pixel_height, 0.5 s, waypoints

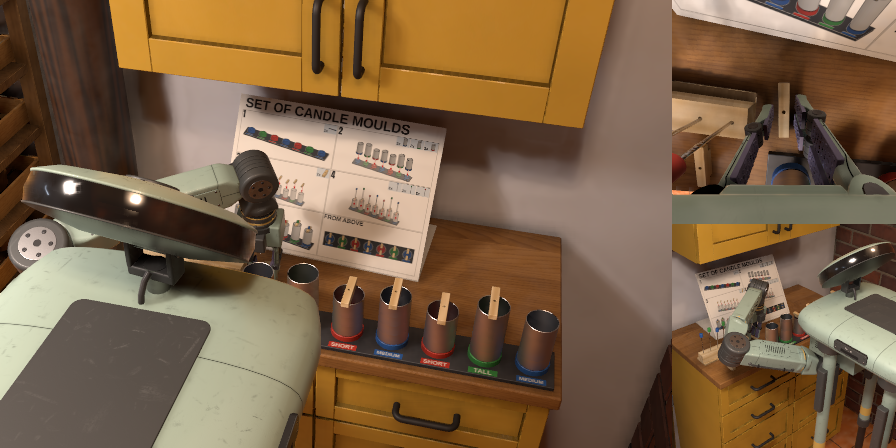R -111 989 1167, 3 98 17, 99 -1 -11, 27. Camera 1017, 2 60 80, 100 -3 0

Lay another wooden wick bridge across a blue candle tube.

R264268029500499500480
